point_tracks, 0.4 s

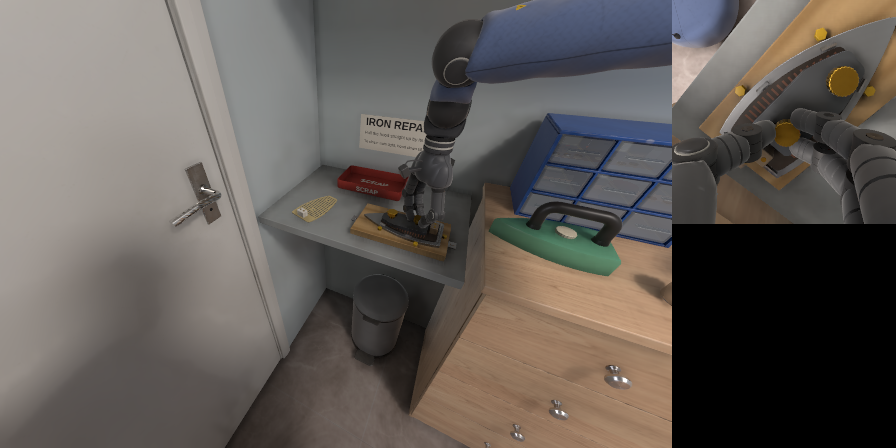R 218 -18 631, 0 79 61, -26 -59 76, 12, tips 0 -19 176, 15 16 177, -15 17 177. Base. Camera 1301, 0 -79 -62
0: (429.8, 173.9, 0.557)
1: (422.2, 219.7, 0.619)
2: (415.7, 212.6, 0.643)
3: (0.000, -0.019, 0.176)
4: (0.015, 0.016, 0.177)
5: (-0.015, 0.017, 0.177)
base: (0.000, 0.000, 0.000)

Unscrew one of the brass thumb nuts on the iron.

0: (430.4, 173.1, 0.558)
1: (423.3, 216.4, 0.628)
2: (415.7, 214.1, 0.636)
3: (0.000, 0.004, 0.166)
4: (0.015, 0.000, 0.171)
5: (-0.015, 0.001, 0.171)
